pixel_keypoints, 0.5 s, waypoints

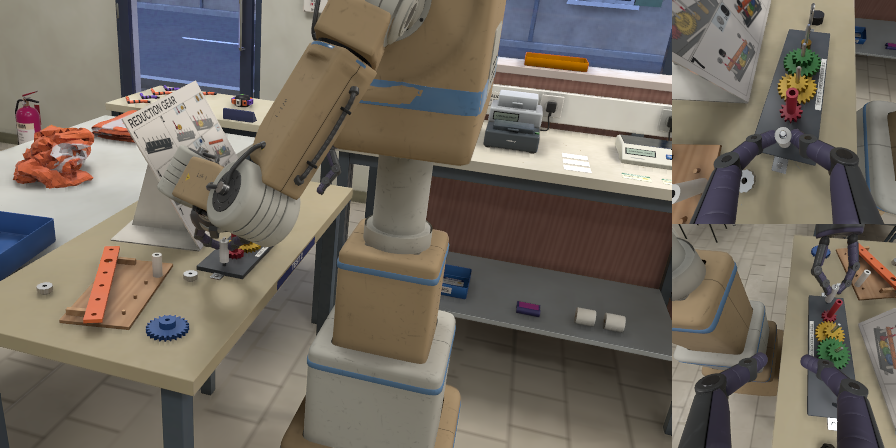R -58 -81 1367, -19 94 -28, -97 -14 18, 38, tips 0 -27 146, 0 27 146. L -217 40 1242, -4 45 89, 100 8 1, 10, tips 0 13 145, 0 -14 146. Base. Camera 594, 7 -92 -39

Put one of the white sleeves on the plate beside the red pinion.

R483366500486444500457439500t500500500i500500500 L381494503398538503378535503t500505500i500496500 B500500500
